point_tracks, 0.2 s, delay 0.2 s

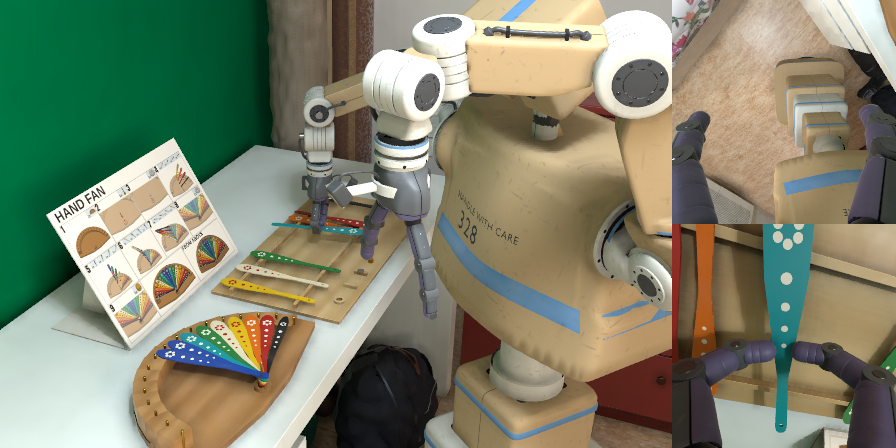R -38 14 1959, 0 89 46, -20 45 -87, 11, tips 0 -14 129, 0 14 130. L 72 62 991, 0 89 46, -44 -41 80, 126, tips 0 75 146, 0 -74 147. Base. Camera 1678, 0 -89 -46
0: (318.6, 182.3, 1.903)
1: (320.4, 225.8, 1.972)
2: (317.5, 231.9, 1.945)
3: (0.000, -0.014, 0.129)
4: (0.000, 0.014, 0.130)
10: (399.1, 183.3, 0.936)
11: (366.9, 248.6, 1.049)
12: (428.8, 305.2, 0.932)
13: (0.000, 0.075, 0.146)
14: (0.000, -0.074, 0.147)
base: (0.000, 0.000, 0.000)

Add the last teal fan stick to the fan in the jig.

0: (299.4, 195.1, 1.805)
1: (298.8, 241.9, 1.868)
2: (302.3, 245.8, 1.851)
3: (0.000, -0.012, 0.128)
4: (0.000, 0.010, 0.128)
10: (398.6, 183.8, 0.936)
11: (366.5, 249.1, 1.049)
12: (428.4, 305.8, 0.932)
